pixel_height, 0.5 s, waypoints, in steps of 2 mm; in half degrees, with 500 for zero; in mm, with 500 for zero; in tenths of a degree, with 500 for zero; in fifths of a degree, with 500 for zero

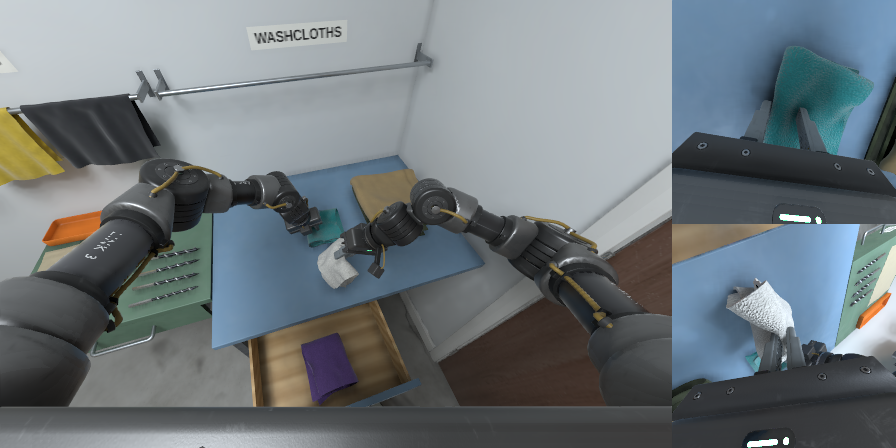R 13 563 358, -59 80 13, -80 -54 -26, 8. L -90 683 541, 15 92 36, 94 -24 23, 37. Base. Head 0 50. Camera 1504, 0 77 64, 100 0 0

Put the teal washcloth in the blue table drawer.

R340254470500500500496 L312228410502500490491 B500500500 E501500
